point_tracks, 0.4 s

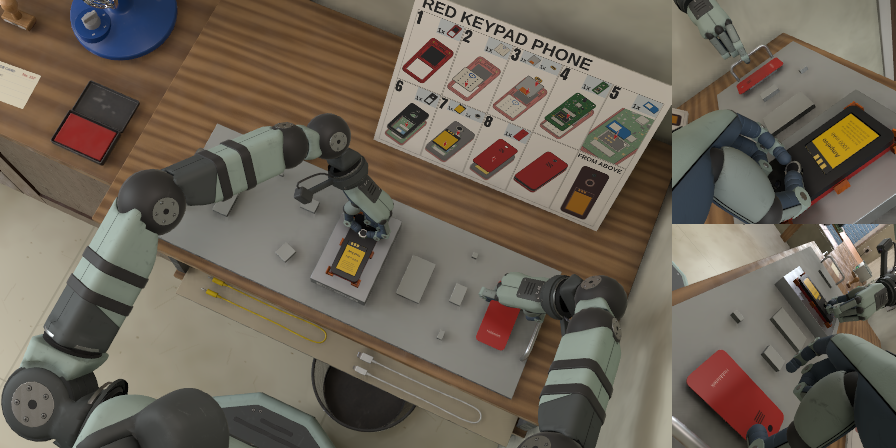R 276 134 1338, 1 31 95, -91 -40 14, 39, tips 13 4 96, 13 74 97, 5 37 62, -8 34 56. L 47 16 1398, -13 58 80, -91 -40 14, 3, tips 15 -27 91, 15 -49 92, 6 -37 56, -8 -35 50. Base. Camera 2201, -1 -31 -95
0: (522.9, 288.9, 1.224)
1: (524.7, 314.3, 1.334)
2: (490.2, 299.1, 1.342)
3: (0.013, 0.004, 0.096)
4: (0.013, 0.074, 0.097)
5: (0.005, 0.037, 0.062)
6: (-0.008, 0.034, 0.056)
10: (375.5, 188.3, 1.301)
11: (356.9, 229.7, 1.399)
12: (369.7, 235.2, 1.396)
13: (0.015, -0.027, 0.091)
14: (0.015, -0.049, 0.092)
15: (0.006, -0.037, 0.056)
16: (-0.008, -0.035, 0.050)
base: (0.000, 0.000, 0.000)

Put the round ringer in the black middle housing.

0: (522.8, 288.8, 1.224)
1: (524.6, 314.2, 1.334)
2: (490.2, 299.1, 1.342)
5: (0.005, 0.037, 0.061)
10: (376.1, 188.4, 1.304)
11: (358.4, 230.1, 1.401)
12: (369.3, 234.8, 1.399)
13: (0.015, -0.031, 0.089)
14: (0.016, -0.045, 0.090)
